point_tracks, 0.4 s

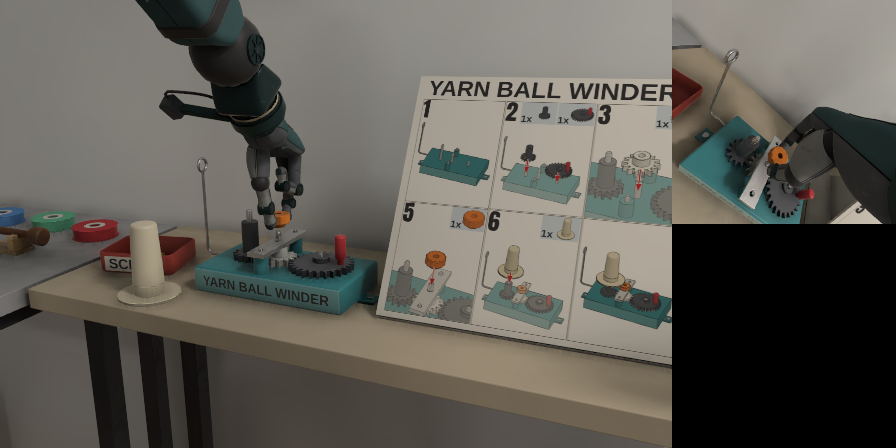R -73 -13 872, 2 96 27, 44 -25 86, 13, tips 15 28 124, 15 67 125, 7 45 64. Base. Camera 1062, -2 -96 -27
0: (273.4, 118.5, 0.840)
1: (270.7, 216.3, 0.858)
2: (283.9, 210.1, 0.886)
3: (0.015, 0.028, 0.124)
4: (0.015, 0.067, 0.125)
5: (0.007, 0.045, 0.064)
base: (0.000, 0.000, 0.000)

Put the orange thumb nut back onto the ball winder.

0: (273.0, 120.0, 0.837)
1: (273.0, 216.7, 0.861)
2: (281.1, 212.9, 0.879)
3: (0.016, 0.037, 0.122)
4: (0.016, 0.057, 0.123)
